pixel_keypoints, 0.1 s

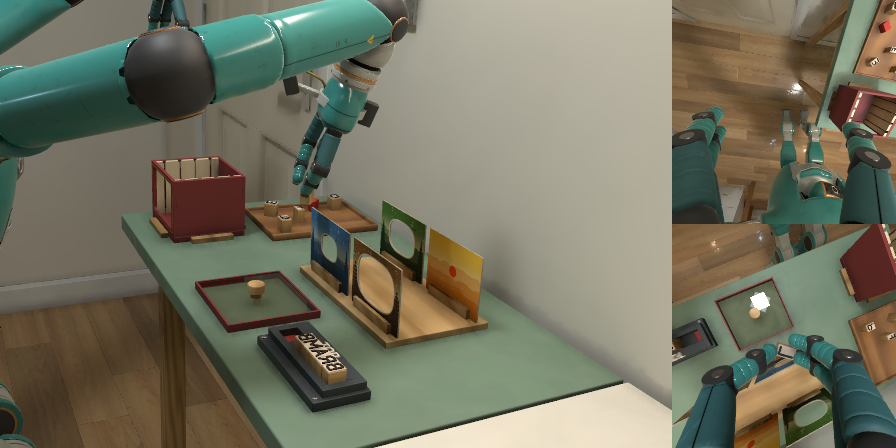R -38 -59 1053, -39 83 39, -7 -45 89, 14, tips 0 -16 145, 12 13 146, -12 18 147. L -309 -332 1458, -6 94 33, 53 31 -79, 126, tips 0 75 145, 12 -74 147, -12 -74 147. Base. Camera 1254, 6 -94 -33

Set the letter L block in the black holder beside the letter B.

R503341435468467453471458442t500503499i500500500m500494498 L335140500 B500500500
